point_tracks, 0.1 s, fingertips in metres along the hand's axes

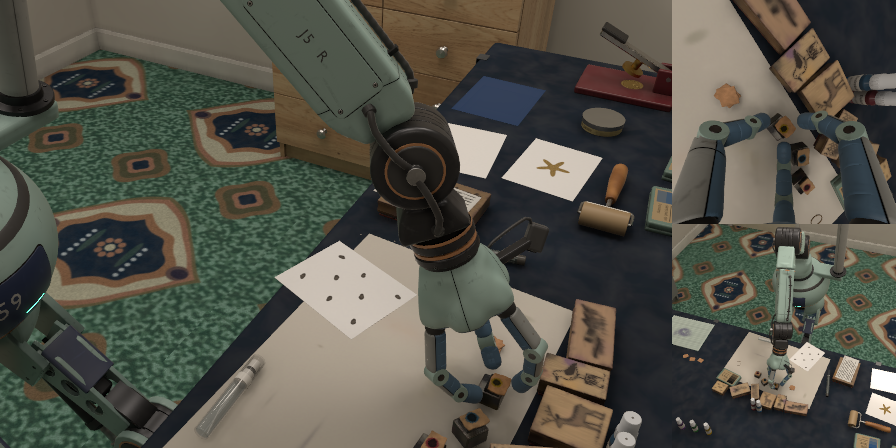R 157 151 687, 37 83 41, -9 48 -87, 36, tips 0 -26 146, 22 13 145, -22 13 145. Camera 571, 0 -80 -61
0: (457.5, 278.1, 0.637)
1: (490.3, 356.4, 0.711)
2: (496.3, 394.2, 0.662)
3 thumb: (0.000, -0.026, 0.146)
4 index: (0.022, 0.013, 0.145)
5 middle: (-0.022, 0.013, 0.145)

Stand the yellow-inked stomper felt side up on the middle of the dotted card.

0: (460.9, 288.3, 0.641)
1: (493.5, 365.9, 0.714)
2: (499.5, 402.6, 0.667)
3 thumb: (0.000, -0.023, 0.147)
4 index: (0.020, 0.012, 0.146)
5 middle: (-0.020, 0.012, 0.146)
